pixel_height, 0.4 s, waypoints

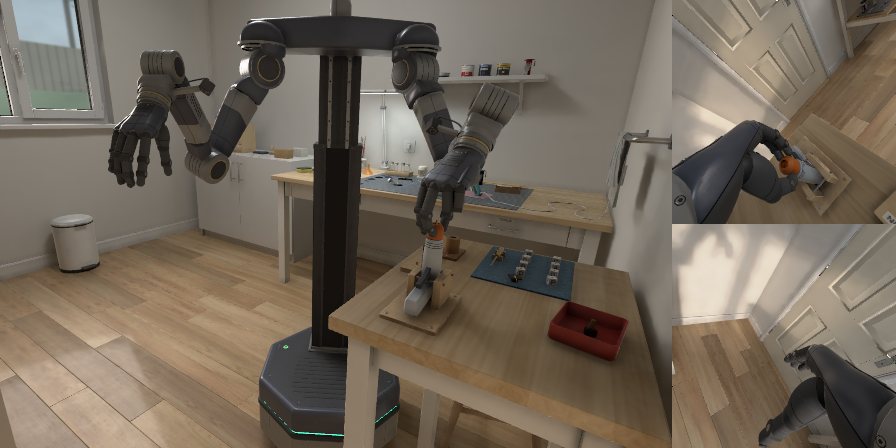R -353 123 721, 0 100 0, -4 0 -100, 96, tips 15 -12 123, 21 106 124, 4 106 125, -13 107 122, -28 104 102. L 183 185 630, 0 100 0, 76 0 66, 26, tips 15 -26 124, 25 -66 125, 6 -67 125, -10 -43 56, -22 -42 51. Base. Camera 335, 1 28 96, 100 -3 0

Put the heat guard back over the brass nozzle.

R153174212500500500500 L437214171500500500483t500490500i499507500m500508500r500503510l501502509 B500500500
